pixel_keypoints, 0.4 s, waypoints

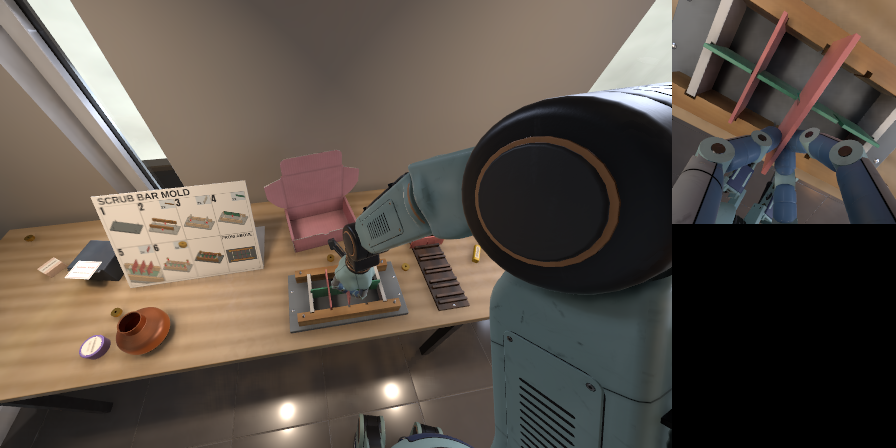R 36 176 679, -9 59 80, 98 -8 16, 2, tips 0 -11 147, 6 5 146, -7 5 146. Base. Head 8 50. Camera 746, 0 -64 -77

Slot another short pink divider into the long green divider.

R519568512509597512514596510t500507496i495495496m505496497 B500500500
